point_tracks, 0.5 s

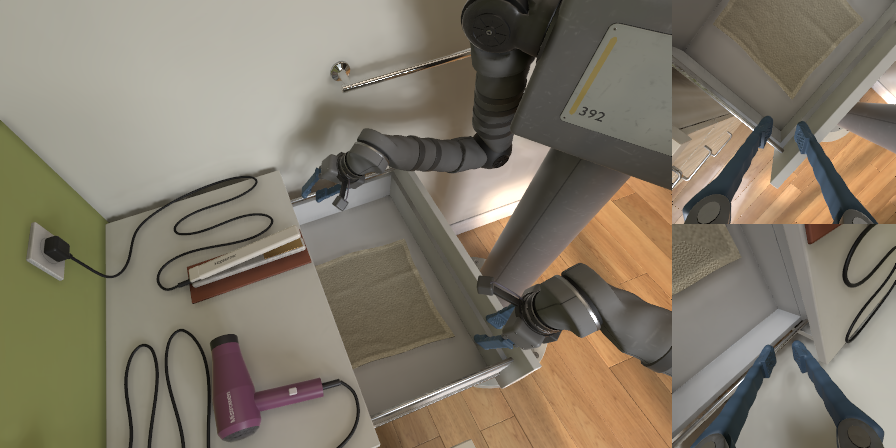R -59 -81 961, -55 28 79, -84 -23 -50, 26. L 303 210 722, -11 43 89, 63 -67 40, 34. Camera 1536, -7 -55 -83
0: (337.7, 174.4, 0.867)
1: (319.8, 194.5, 0.973)
2: (304.6, 189.8, 0.950)
10: (524.2, 317.8, 0.615)
11: (495.4, 319.3, 0.733)
12: (482.7, 341.1, 0.711)

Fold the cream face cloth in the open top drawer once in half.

0: (370.8, 203.3, 0.883)
1: (364.2, 224.4, 0.993)
2: (348.4, 226.3, 0.979)
10: (451.6, 307.2, 0.730)
11: (439.2, 320.0, 0.839)
12: (422.9, 329.0, 0.824)
